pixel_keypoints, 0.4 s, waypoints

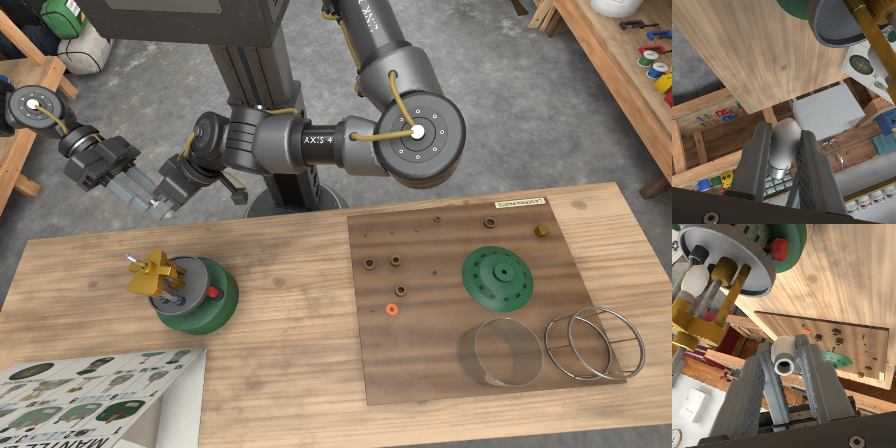R -350 -46 610, 68 67 30, 18 -55 82, 32. L -327 -29 617, -72 50 49, -18 55 -82, 21. Base. Camera 735, -6 -45 -89

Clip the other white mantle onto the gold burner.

R253388496299471487322446505 L360422500325480514332472487 B500500500
